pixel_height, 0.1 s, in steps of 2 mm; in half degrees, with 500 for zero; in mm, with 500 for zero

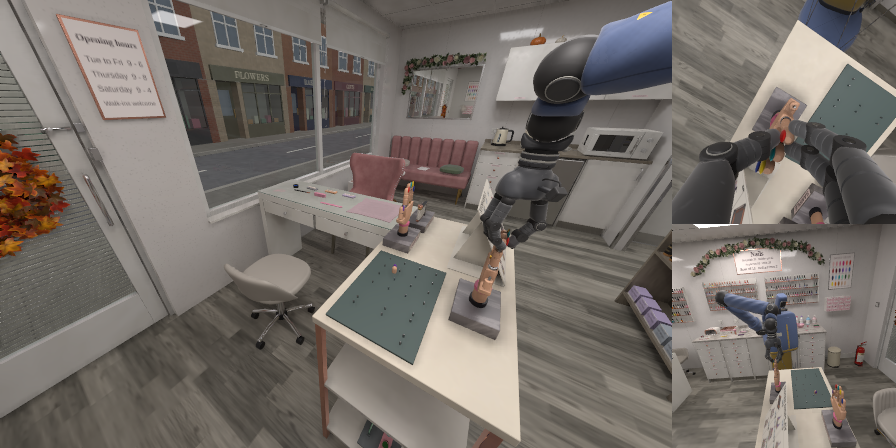R 413 292 464, -1 100 -2, -99 0 11, 6, tips 0 -15 177, 15 15 179, -15 12 178. Camera 1413, 0 47 88, 100 0 0

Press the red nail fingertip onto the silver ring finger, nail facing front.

R506239559500500502494t500521490i500481492m500485494
